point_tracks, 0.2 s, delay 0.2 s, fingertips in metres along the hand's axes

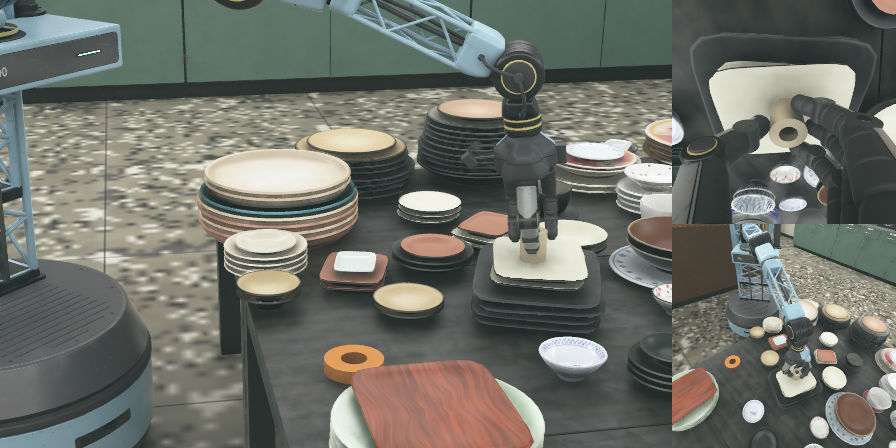R 325 15 1854, 14 92 36, 20 -38 90, 41, tips 0 -29 176, 30 16 176, 0 36 179, -30 19 176. Camera 779, 0 -94 -34
0: (525.3, 163.8, 1.811)
1: (530.3, 239.3, 1.827)
2: (531.9, 224.8, 1.882)
3 thumb: (0.000, -0.029, 0.176)
4 index: (0.030, 0.016, 0.176)
5 middle: (0.000, 0.036, 0.179)
6 ring: (-0.030, 0.019, 0.176)

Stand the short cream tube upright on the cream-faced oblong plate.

0: (525.0, 155.5, 1.806)
1: (529.9, 232.6, 1.817)
2: (531.8, 215.7, 1.882)
3 thumb: (0.000, -0.037, 0.175)
4 index: (0.030, 0.028, 0.177)
5 middle: (0.000, 0.043, 0.178)
6 ring: (-0.030, 0.030, 0.177)
